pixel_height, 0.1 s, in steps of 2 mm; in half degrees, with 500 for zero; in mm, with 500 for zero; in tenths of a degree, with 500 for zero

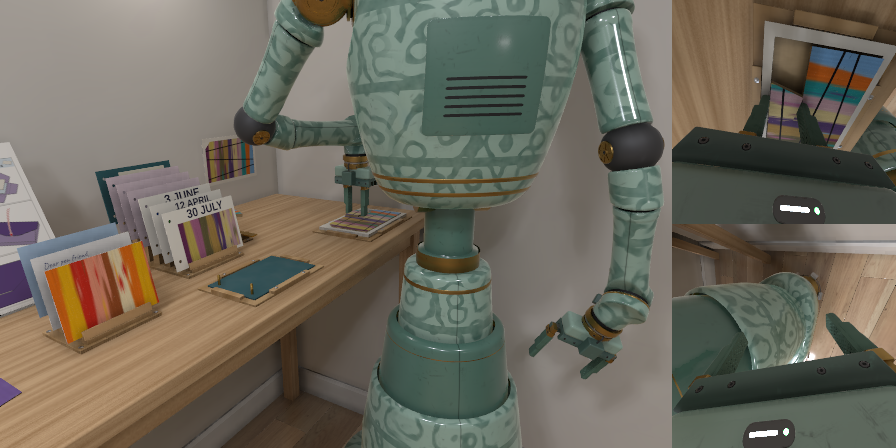R 473 571 857, -32 87 38, 91 39 -14, 110. L 49 309 1194, 0 100 1, 80 0 -60, 39. Base. Camera 1139, -1 28 96, 100 2 0

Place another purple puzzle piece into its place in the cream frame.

R559360284 L355209415500500500510 B500500500
